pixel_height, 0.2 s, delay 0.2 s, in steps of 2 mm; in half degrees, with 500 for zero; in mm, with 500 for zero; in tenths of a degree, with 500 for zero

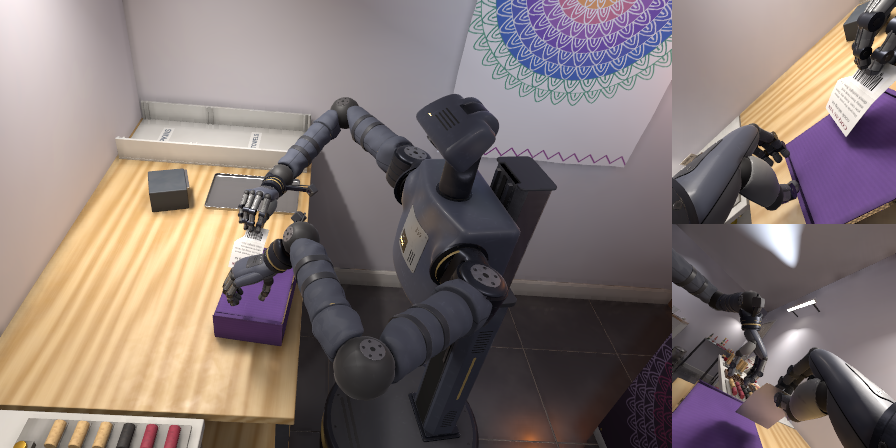R -124 805 963, -21 51 -83, -14 -86 -50, 0, tips 15 40 123, 21 51 125, 4 52 124, -12 48 121, -27 49 110. L -116 844 780, -2 100 0, 99 2 -10, 35, tips 15 -22 124, 21 -72 125, 4 -72 125, -13 -72 121, -27 -75 109. Base. Camera 1834, 6 62 78, 100 -9 0

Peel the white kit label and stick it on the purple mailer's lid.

R265242514498483502500t501508498i499493497m500498499r499500500l500500500 L250293495500500500501t500500500i500500500m500500501r500500500l500500500 B500500500
